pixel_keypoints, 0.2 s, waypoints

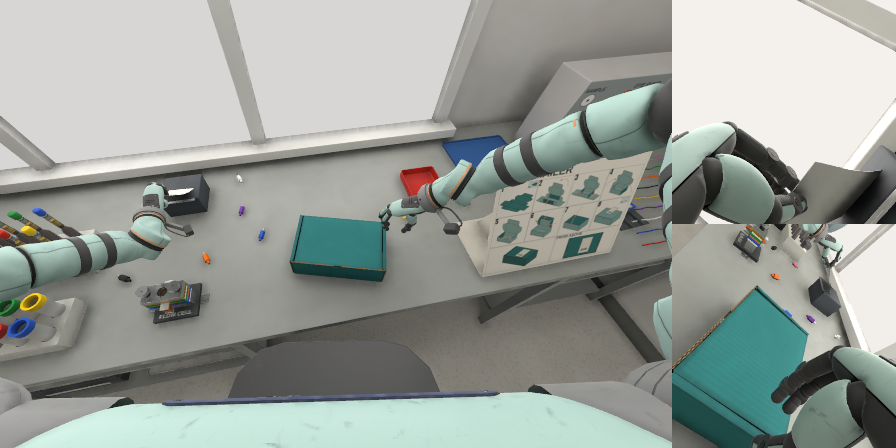R 152 9 659, 0 57 82, -96 -23 16, 30, tips 13 19 104, 18 60 106, 3 61 106. L -482 -81 728, -34 -12 93, 13 97 18, 0, tips 13 -33 104, 18 -41 104, 3 -43 104. Base. Head -1 55. Camera 697, 0 -57 -82

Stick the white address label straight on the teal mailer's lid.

R569458501569507500548500501t500500500i500500500m500500499 L305446448322449455320438454t501488496i499509496m500503498 B500500500
